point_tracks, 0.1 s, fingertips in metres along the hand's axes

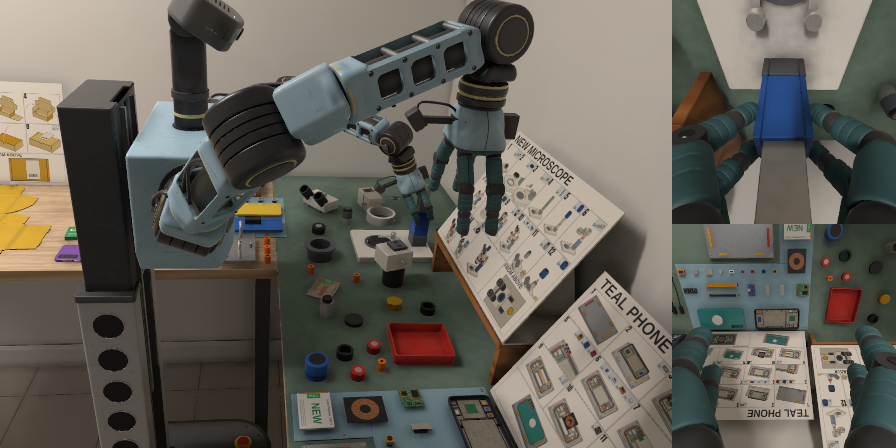R 168 -29 749, -7 89 46, -12 -46 88, 112, tips 19 -66 131, 19 66 131, -19 66 131, -19 -66 131. L 221 -28 1454, 35 81 47, -12 -46 88, 37, tips 18 26 130, 19 -27 131, -19 -27 131, -19 26 131. Base. Camera 1530, 7 -89 -46
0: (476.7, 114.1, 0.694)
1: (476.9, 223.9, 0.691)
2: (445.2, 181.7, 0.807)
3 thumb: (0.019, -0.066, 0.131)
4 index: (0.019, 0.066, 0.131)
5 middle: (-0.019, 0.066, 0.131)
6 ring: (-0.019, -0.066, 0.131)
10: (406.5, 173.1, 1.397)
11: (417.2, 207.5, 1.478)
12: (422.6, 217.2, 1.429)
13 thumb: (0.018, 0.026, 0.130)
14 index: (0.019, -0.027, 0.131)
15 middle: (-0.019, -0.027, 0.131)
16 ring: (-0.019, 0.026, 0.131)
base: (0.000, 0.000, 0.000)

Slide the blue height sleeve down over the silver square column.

0: (476.7, 114.1, 0.694)
1: (476.8, 223.9, 0.691)
2: (445.2, 181.7, 0.807)
10: (406.3, 173.5, 1.397)
11: (417.1, 208.0, 1.478)
12: (422.4, 217.4, 1.430)
13 thumb: (0.019, 0.027, 0.130)
14 index: (0.019, -0.028, 0.132)
16 ring: (-0.019, 0.028, 0.131)
